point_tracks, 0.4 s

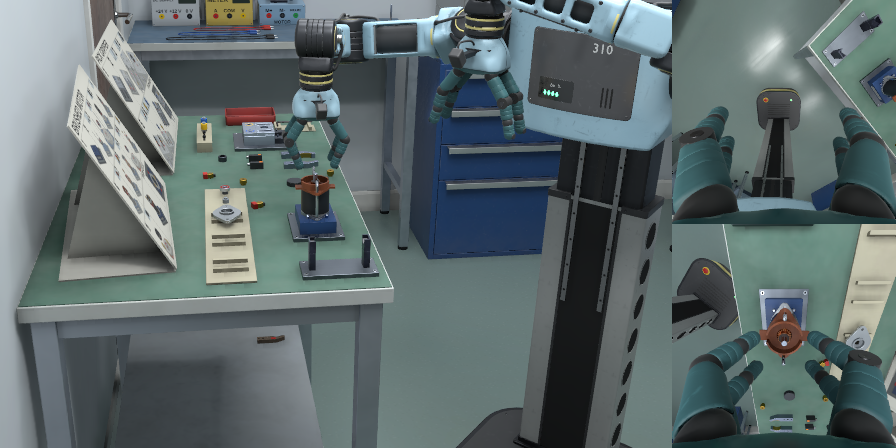R -37 -120 1582, -2 92 40, -99 5 -14, 48, tips 19 -32 131, 19 32 131, -19 32 131, -19 -32 131. L 222 -163 1356, -1 92 40, -80 -25 55, 112, tips 19 66 131, 19 -66 131, -19 -66 131, -19 66 131. Base. Camera 657, 2 -92 -40
0: (315.0, 93.8, 1.534)
1: (332.9, 156.9, 1.587)
2: (296.2, 158.2, 1.577)
3: (0.019, -0.032, 0.131)
4: (0.019, 0.032, 0.131)
5: (-0.019, 0.032, 0.131)
6: (-0.019, -0.032, 0.131)
10: (482.0, 43.3, 1.309)
11: (439.6, 112.0, 1.392)
12: (513.9, 127.4, 1.320)
13: (0.019, 0.066, 0.131)
14: (0.019, -0.066, 0.131)
15: (-0.019, -0.066, 0.131)
16: (-0.019, 0.066, 0.131)
base: (0.000, 0.000, 0.000)

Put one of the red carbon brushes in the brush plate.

0: (302.6, 86.3, 1.552)
1: (316.1, 150.1, 1.597)
2: (293.1, 147.6, 1.610)
3: (0.019, -0.020, 0.129)
4: (0.019, 0.017, 0.129)
5: (-0.019, 0.017, 0.129)
6: (-0.019, -0.017, 0.129)
10: (482.1, 43.3, 1.308)
11: (439.7, 112.1, 1.392)
12: (513.9, 127.5, 1.320)
